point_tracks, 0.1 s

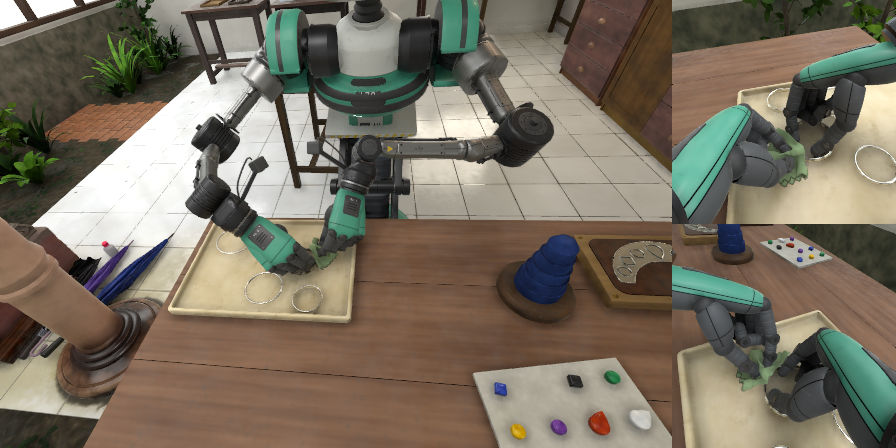R -64 65 647, 46 37 81, 62 52 -59, 8, tips 16 31 124, 16 64 125, 7 43 72, -10 40 64, -22 39 58. L -31 50 656, -43 66 62, -5 -70 71, 0, tips 14 -43 123, 16 -59 125, 7 -45 62, -10 -43 56, -22 -42 51. Base. Camera 515, -9 -71 -70
0: (268.3, 234.6, 0.550)
1: (300.8, 250.2, 0.655)
2: (308.3, 257.8, 0.639)
3: (0.016, 0.031, 0.124)
4: (0.016, 0.064, 0.125)
5: (0.007, 0.043, 0.072)
6: (-0.010, 0.040, 0.064)
7: (-0.022, 0.039, 0.058)
10: (345.8, 207.5, 0.582)
11: (320.4, 243.1, 0.663)
12: (320.6, 250.2, 0.649)
13: (0.014, -0.043, 0.123)
14: (0.016, -0.059, 0.125)
15: (0.007, -0.045, 0.062)
16: (-0.010, -0.043, 0.056)
17: (-0.022, -0.042, 0.051)
base: (0.000, 0.000, 0.000)

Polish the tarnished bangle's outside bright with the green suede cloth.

0: (274.7, 238.6, 0.542)
1: (297.5, 250.3, 0.656)
2: (310.1, 256.1, 0.642)
3: (0.015, 0.028, 0.124)
4: (0.015, 0.066, 0.125)
5: (0.007, 0.044, 0.072)
6: (-0.010, 0.041, 0.064)
7: (-0.021, 0.039, 0.058)
10: (340.3, 200.7, 0.598)
11: (315.9, 239.2, 0.673)
12: (317.2, 245.9, 0.659)
13: (0.016, -0.052, 0.120)
14: (0.017, -0.050, 0.122)
16: (-0.011, -0.043, 0.056)
17: (-0.022, -0.042, 0.050)
